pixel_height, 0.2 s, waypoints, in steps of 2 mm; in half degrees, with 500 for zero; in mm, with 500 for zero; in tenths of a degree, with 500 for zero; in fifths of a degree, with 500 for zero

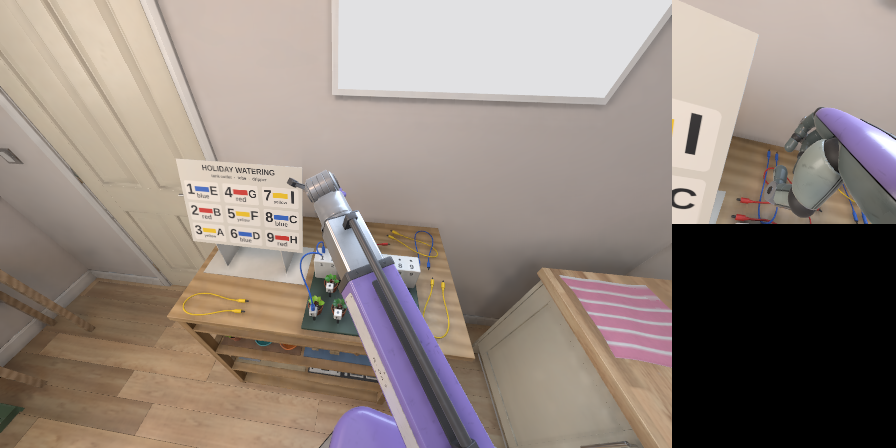R -43 473 603, -23 95 23, 42 -12 90, 7, tips 18 29 104, 18 66 105, 6 36 87, -8 32 78, -18 32 70. Base. Head 18 43. Camera 1686, 0 68 74, 100 0 0

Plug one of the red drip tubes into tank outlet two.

R322205603496481492501t500500501i500500500m500500500r500499499l500500500 B500500500
